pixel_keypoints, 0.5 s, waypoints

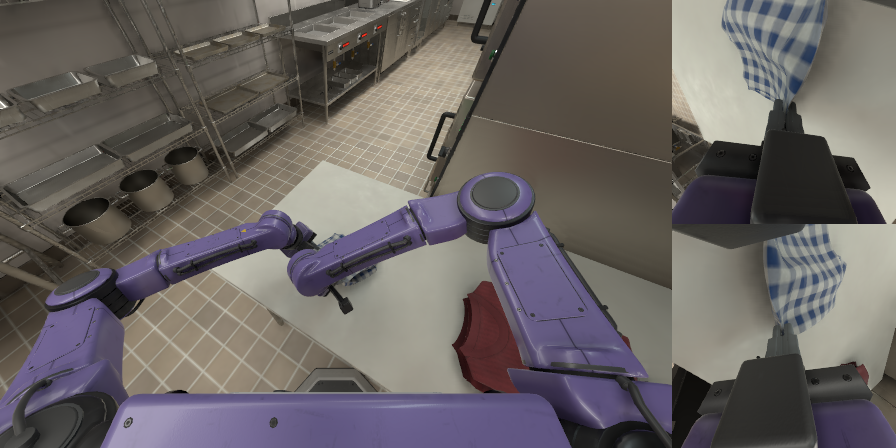R 10 153 644, 30 27 91, 63 -78 2, 3. L -73 77 714, 35 30 88, -62 78 -2, 6. Base. Head 0 52. Camera 688, 0 -62 -79

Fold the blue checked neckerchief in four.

R475608541488613534494600534 L447550530466562525469556525 B500500500
